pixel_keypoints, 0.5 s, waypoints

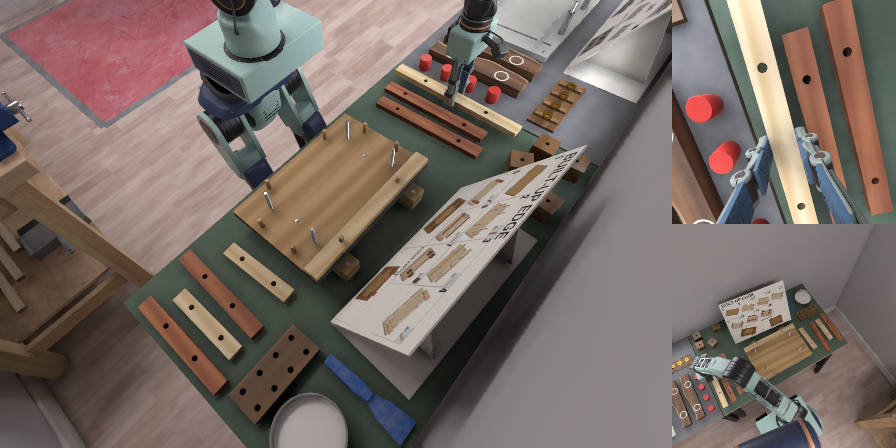R 302 -330 926, 6 48 87, -68 66 -32, 31. Base. Camera 706, -5 -49 -87

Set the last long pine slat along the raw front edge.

R621187374613262382606266395 B500500500
